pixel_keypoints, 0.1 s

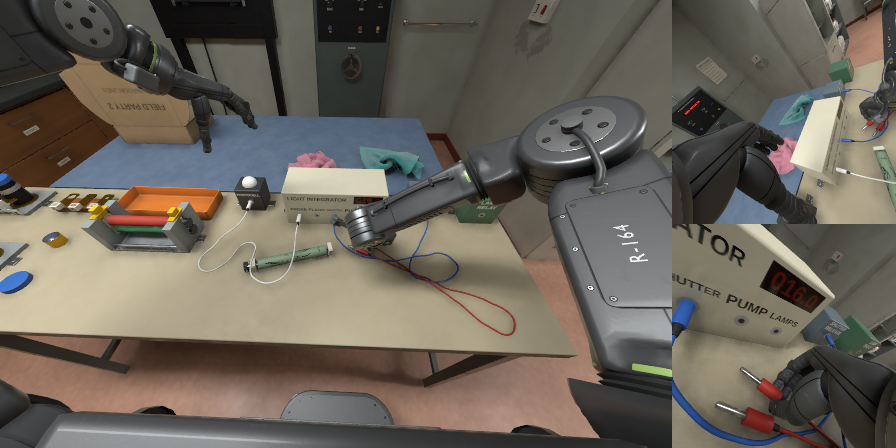R 103 57 623, -4 63 77, 65 -57 50, 8, tips 12 26 104, 20 49 105, 5 45 105, -8 33 52, -17 33 47. L -197 -167 419, 8 63 77, -65 62 -44, 81, tips 13 10 103, 18 -89 104, 3 -90 105, -11 -90 102, -24 -88 86. Base. Camera 521, 0 -66 -75

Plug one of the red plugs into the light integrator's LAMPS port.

R549476493534527483538522478t501515495i499493497m499493497r500500499l500500499 L358251499 B500500500
